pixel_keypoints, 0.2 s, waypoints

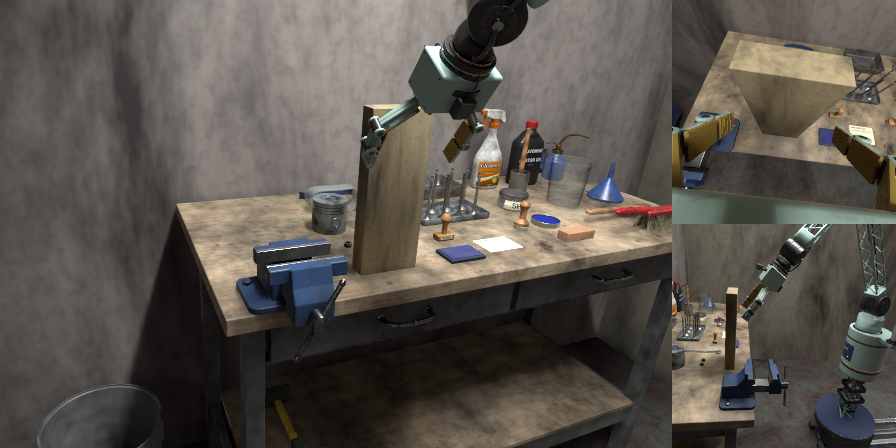R 144 -127 1014, -27 57 78, 91 -10 39, 176. Camera 511, 5 -93 -37

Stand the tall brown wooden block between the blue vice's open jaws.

R587358536520424535602415532
